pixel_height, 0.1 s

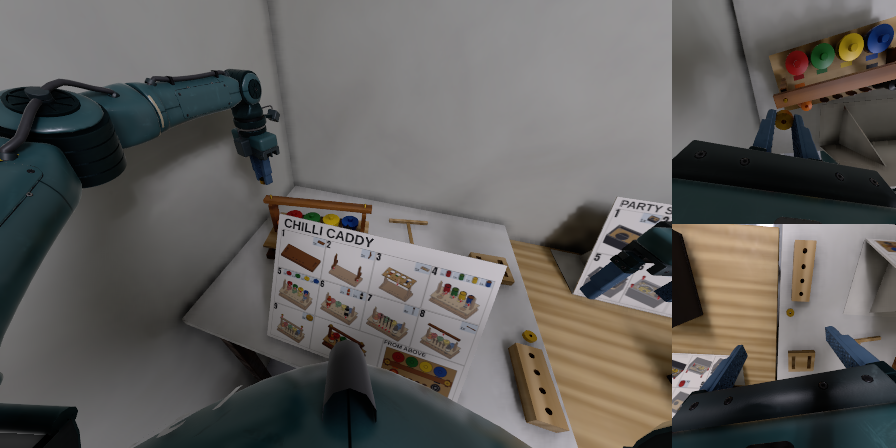R 474 323 193, 0 100 0, -100 0 4, 110. L -192 311 525, 0 100 0, 79 0 -61, 23. Base. Camera 564, 0 67 74, 100 0 0

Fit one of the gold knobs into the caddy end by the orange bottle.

L264177250500500500477 B500500500
